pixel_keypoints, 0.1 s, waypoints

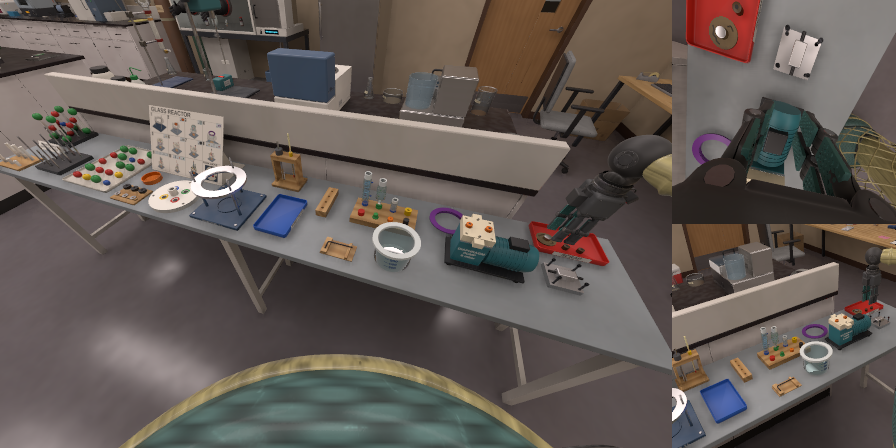R 630 21 670, -1 69 72, -32 68 -66, 36. Base. Head 0 46. Camera 692, 0 -70 -72

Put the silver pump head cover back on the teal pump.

R776480514738515512745537513 B500500500 E502499
